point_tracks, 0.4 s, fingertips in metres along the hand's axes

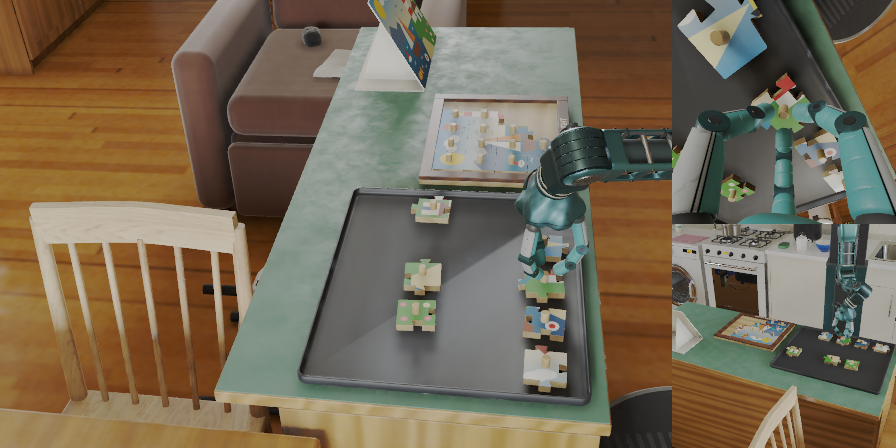R 320 62 1326, 7 82 57, 23 54 -81, 22, tips 0 -20 152, 17 10 152, -16 10 152. Base. Camera 879, -7 -82 -57
0: (550.1, 197.9, 1.257)
1: (539.0, 255.7, 1.343)
2: (550.7, 271.7, 1.309)
3 thumb: (0.000, -0.020, 0.152)
4 index: (0.017, 0.010, 0.152)
5 middle: (-0.016, 0.010, 0.152)
base: (0.000, 0.000, 0.000)

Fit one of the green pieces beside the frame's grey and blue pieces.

0: (549.4, 205.9, 1.265)
1: (539.4, 264.3, 1.348)
2: (548.9, 277.4, 1.320)
3 thumb: (0.000, -0.014, 0.153)
4 index: (0.013, 0.008, 0.152)
5 middle: (-0.013, 0.008, 0.152)
